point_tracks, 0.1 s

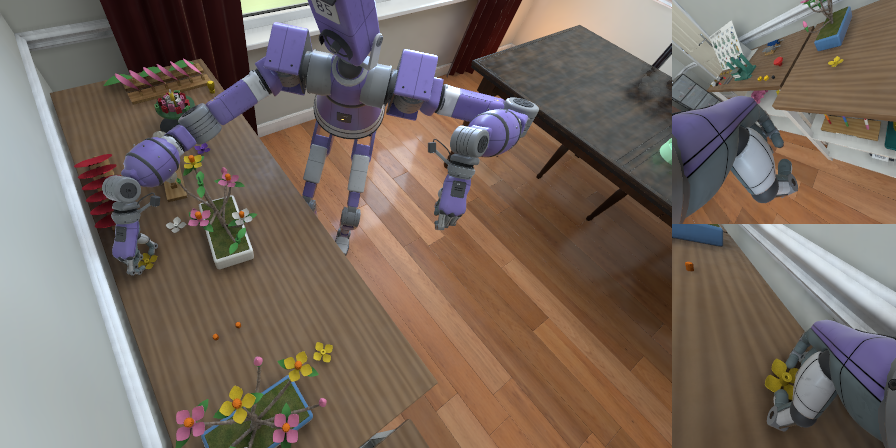R -537 111 974, 14 61 78, -20 79 -58, 20, tips 17 22 106, 17 70 108, 7 43 70, -10 41 62. L 273 -10 927, -10 56 82, 15 -81 57, 9, tips 17 -30 106, 18 -64 107, 7 -43 74, -10 -41 66. Base. Camera 923, 11 -55 -83
0: (121.2, 237.8, 0.881)
1: (151.2, 255.9, 0.986)
2: (143.9, 267.9, 0.963)
3: (0.017, 0.022, 0.106)
4: (0.017, 0.070, 0.108)
5: (0.007, 0.043, 0.070)
6: (-0.010, 0.041, 0.062)
10: (452.4, 191.6, 0.828)
11: (435.1, 215.2, 0.935)
12: (435.4, 223.7, 0.919)
13: (0.017, -0.030, 0.106)
14: (0.018, -0.064, 0.107)
15: (0.007, -0.043, 0.074)
16: (-0.010, -0.041, 0.066)
base: (0.000, 0.000, 0.000)

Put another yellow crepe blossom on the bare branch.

0: (121.0, 237.6, 0.880)
1: (150.8, 256.1, 0.984)
2: (144.0, 267.3, 0.963)
3: (0.017, 0.023, 0.106)
4: (0.017, 0.068, 0.107)
10: (452.4, 191.6, 0.828)
11: (435.1, 215.1, 0.935)
12: (435.3, 223.8, 0.919)
14: (0.017, -0.065, 0.108)
15: (0.007, -0.043, 0.073)
